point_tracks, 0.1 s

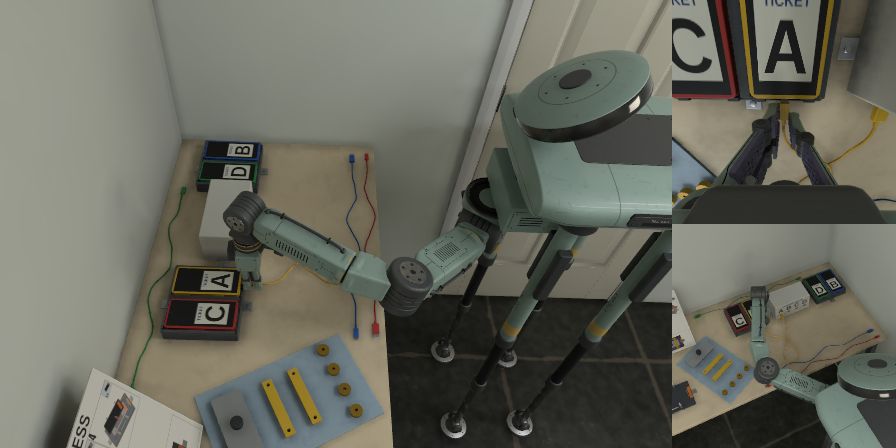R -200 136 1301, -5 65 76, -1 -76 65, 11. Base. Camera 1983, 5 -65 -76
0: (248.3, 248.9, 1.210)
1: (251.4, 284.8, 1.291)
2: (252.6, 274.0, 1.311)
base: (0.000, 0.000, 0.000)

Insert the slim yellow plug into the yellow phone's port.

0: (245.6, 248.3, 1.210)
1: (248.8, 282.2, 1.294)
2: (249.5, 275.3, 1.307)
